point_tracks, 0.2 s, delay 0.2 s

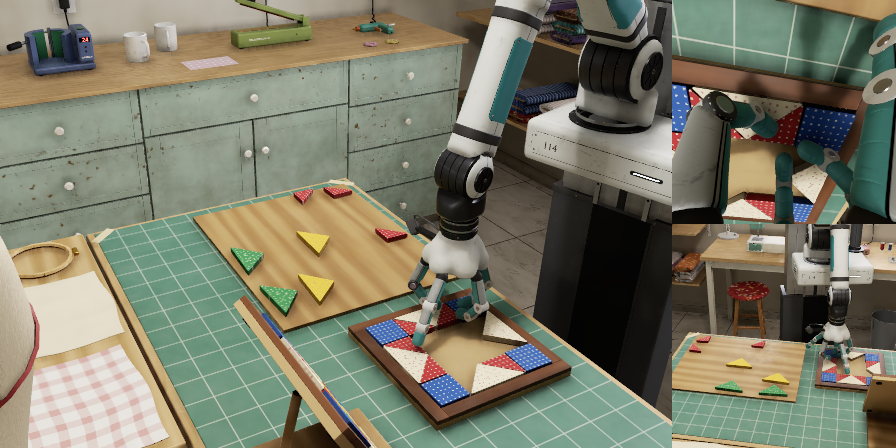R 190 144 1215, -1 88 47, 96 13 -24, 28, tips 0 -23 133, 107 -34 135, 13 17 133, -13 18 133, -108 -35 133. Base. Camera 727, 1 -88 -47
0: (455.4, 246.9, 1.159)
1: (434.9, 307.1, 1.221)
2: (464.0, 311.8, 1.210)
3: (0.000, -0.023, 0.133)
4: (0.107, -0.034, 0.135)
5: (0.013, 0.017, 0.133)
6: (-0.013, 0.018, 0.133)
7: (-0.108, -0.035, 0.133)
base: (0.000, 0.000, 0.000)

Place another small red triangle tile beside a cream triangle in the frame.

0: (435.7, 207.9, 1.202)
1: (415.0, 266.6, 1.268)
2: (446.4, 273.7, 1.248)
3: (0.000, -0.027, 0.133)
4: (0.113, -0.037, 0.129)
5: (0.015, 0.021, 0.133)
6: (-0.016, 0.021, 0.133)
7: (-0.112, -0.036, 0.130)
